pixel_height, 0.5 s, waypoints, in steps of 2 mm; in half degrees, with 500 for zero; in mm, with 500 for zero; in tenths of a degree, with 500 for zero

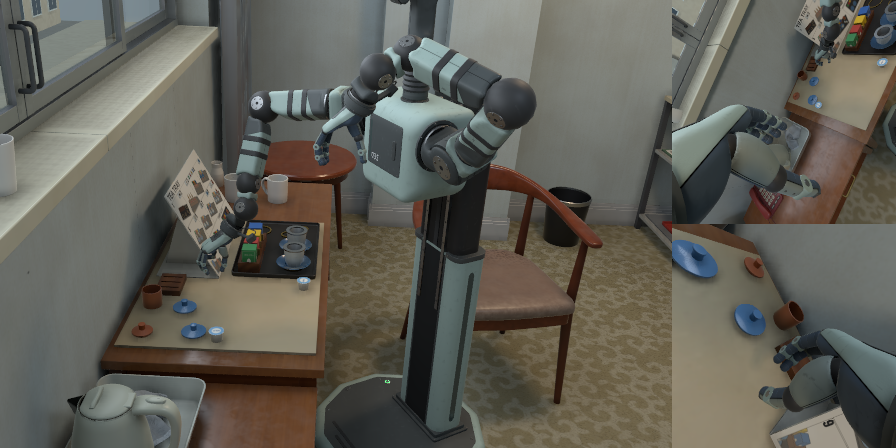R -310 970 1743, 0 100 1, -95 0 -33, 30, tips 12 18 105, 20 60 105, 5 60 105, -8 33 55. L 37 478 1352, 16 98 -6, 92 -18 -35, 70, tips 13 2 105, 17 -81 105, 3 -81 105, -11 -81 102. Base. Camera 1678, 2 42 91, 100 -4 0

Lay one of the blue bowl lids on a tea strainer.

R183291342500509499499t500500500i500500500m500501500r500500500 L343158600500500500501t500501500i500500500m500500500r500500500 B500500500
